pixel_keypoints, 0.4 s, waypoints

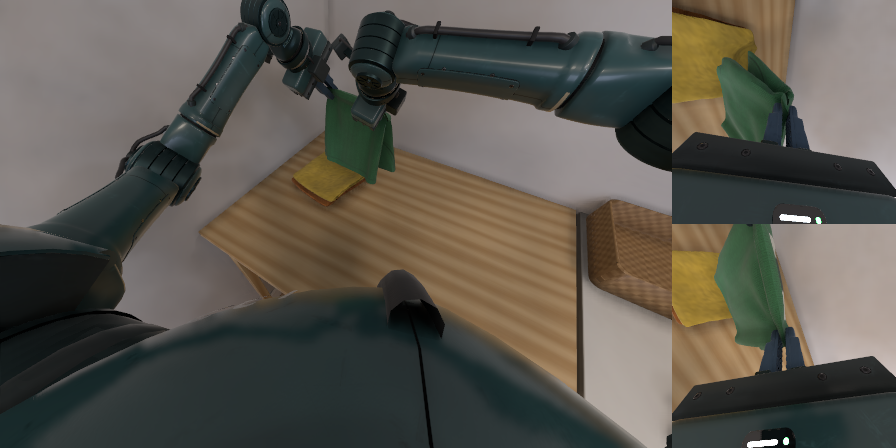R 94 -243 483, 20 -14 97, 50 -84 -22, 7. L -13 -324 545, 48 4 88, 49 -84 -23, 7. Base. Head 14 53. Camera 1276, 0 -61 -79

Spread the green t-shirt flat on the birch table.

R560303390551354420561330415 L471255409504301428500314426 B500500500
